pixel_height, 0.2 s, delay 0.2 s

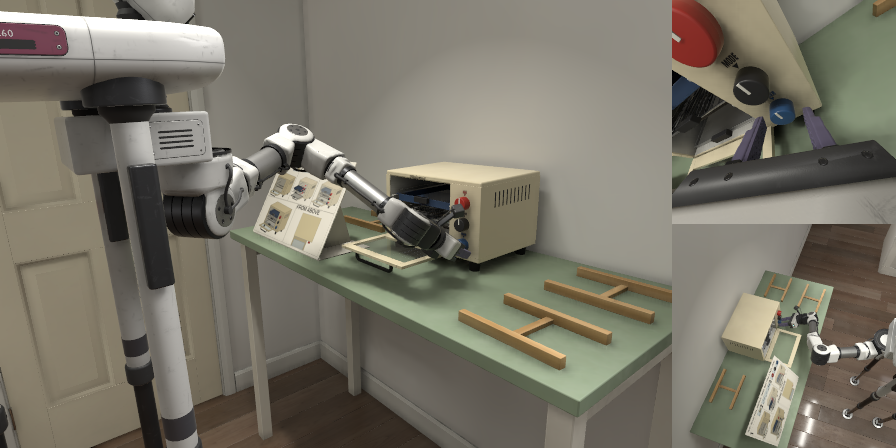R 290 362 1111, 62 44 65, 55 35 -76, 52. Base. Camera 430, -1 25 97, 100 4 0

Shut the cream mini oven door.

R427250075484465500462 B500500500
